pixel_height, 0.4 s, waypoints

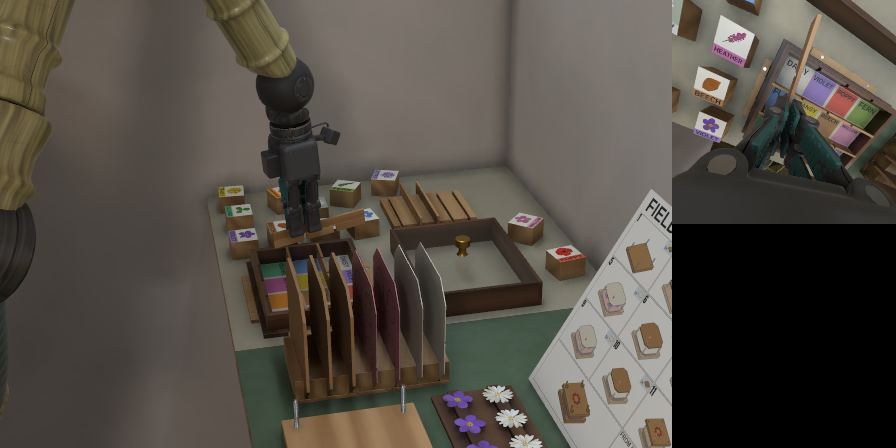R -79 742 1554, 7 100 2, 37 -1 -93, 3. Base. Camera 832, -2 43 90, 100 4 0

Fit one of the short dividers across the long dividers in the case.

R288235079501523499497 B500500500
